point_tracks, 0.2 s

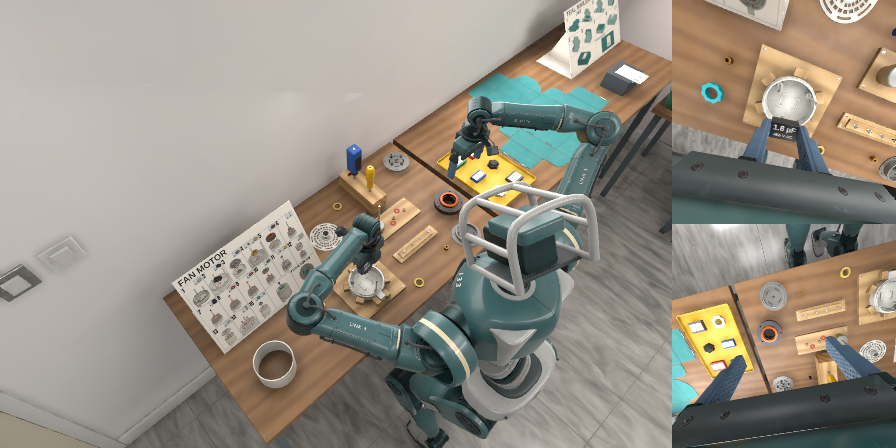R 390 -181 1373, 4 57 82, -75 55 -35, 110. L 91 128 1389, 4 58 81, 67 -62 41, 36. Base. Camera 2147, -4 -57 -82
0: (471.6, 134.5, 1.274)
1: (477.2, 152.8, 1.395)
2: (449.2, 174.6, 1.350)
10: (365.1, 243.6, 1.291)
11: (370.4, 258.8, 1.400)
12: (358.8, 270.8, 1.377)
base: (0.000, 0.000, 0.000)

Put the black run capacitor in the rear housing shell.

0: (471.6, 134.5, 1.274)
1: (477.2, 152.9, 1.395)
2: (449.2, 174.6, 1.349)
10: (365.6, 252.2, 1.348)
11: (370.3, 267.4, 1.454)
12: (359.8, 275.9, 1.438)
